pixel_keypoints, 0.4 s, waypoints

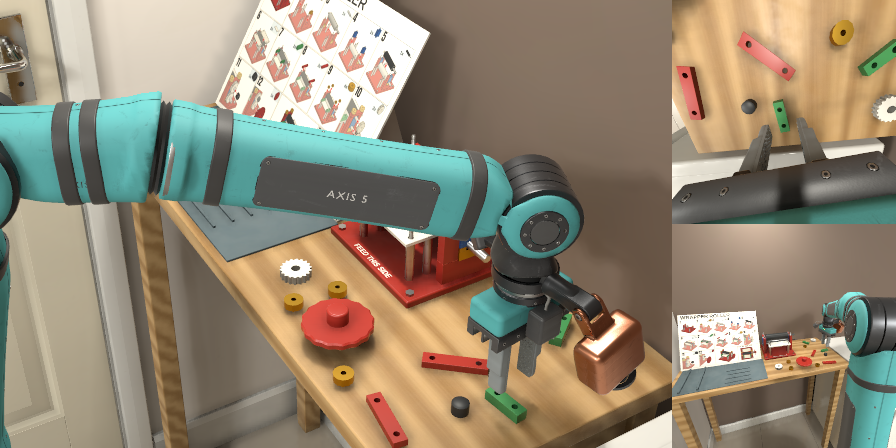R 198 166 1137, 1 82 57, 80 -35 49, 35. Base. Camera 837, 0 -82 -57

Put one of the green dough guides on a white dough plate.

R679638520 B500500500
